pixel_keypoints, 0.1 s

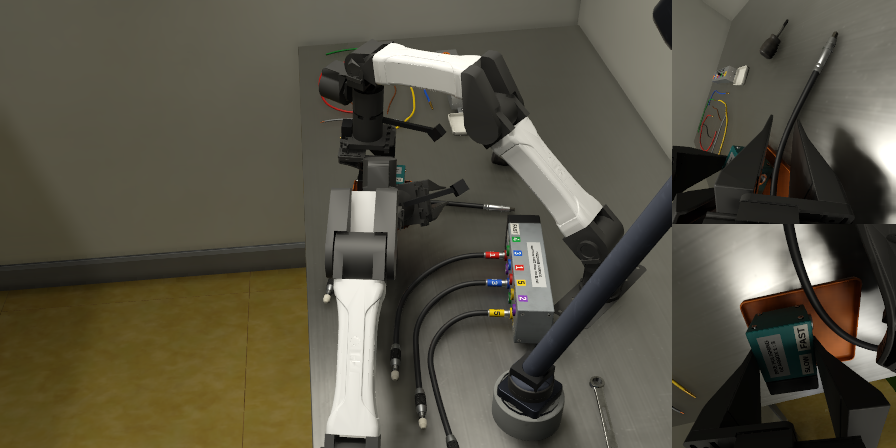R 105 -98 1563, 2 76 64, -13 64 -76, 60. L 198 -52 1494, 51 -16 85, 18 98 8, 25. Camera 969, -6 -78 -63

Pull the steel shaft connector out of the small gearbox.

R553350503553411500551442505 L575471499605474499600439499
